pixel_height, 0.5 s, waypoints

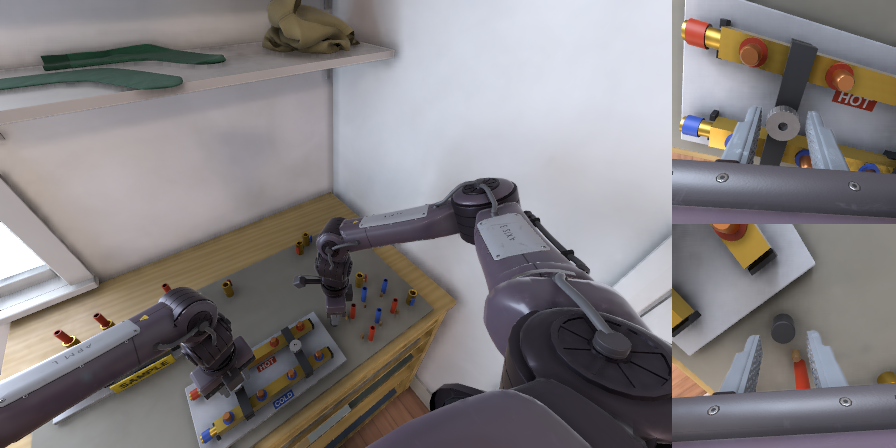R -2 700 407, 0 100 0, -7 0 100, 40. L -226 687 225, 0 100 0, 71 0 71, 40. Base. Camera 765, 0 67 74, 100 0 0

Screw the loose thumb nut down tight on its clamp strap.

R334312064 L235382077501366500500 B500500500
